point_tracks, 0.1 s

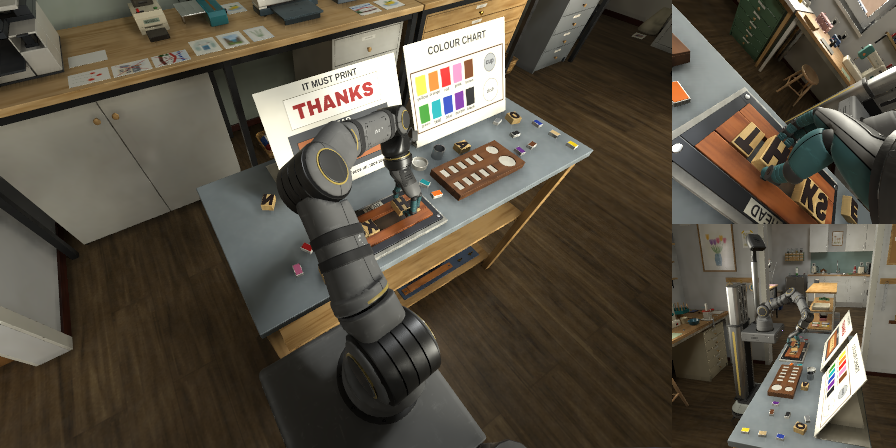R 173 -52 787, -6 51 86, 51 76 -41, 38, tips 12 10 105, 18 61 106, 3 61 105. Base. Camera 665, 0 -60 -80
0: (415.7, 172.6, 0.684)
1: (395.5, 194.8, 0.799)
2: (409.0, 211.4, 0.775)
3: (0.012, 0.010, 0.105)
4: (0.018, 0.061, 0.106)
5: (0.003, 0.061, 0.105)
base: (0.000, 0.000, 0.000)

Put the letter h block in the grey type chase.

0: (417.3, 173.8, 0.681)
1: (397.8, 197.5, 0.793)
2: (407.9, 209.9, 0.777)
3: (0.012, 0.016, 0.105)
4: (0.017, 0.058, 0.104)
5: (0.003, 0.059, 0.105)
